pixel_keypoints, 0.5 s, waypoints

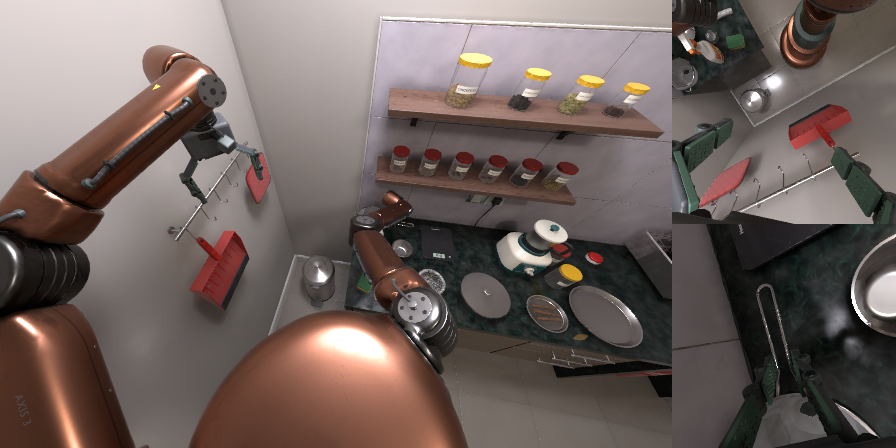R 332 -9 1284, 26 38 89, -19 92 -34, 24. L -273 -93 595, 0 61 79, -82 46 -35, 138. Camera 1076, 0 -61 -79

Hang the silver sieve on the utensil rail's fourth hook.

R528475459538477452538482461 L378388500
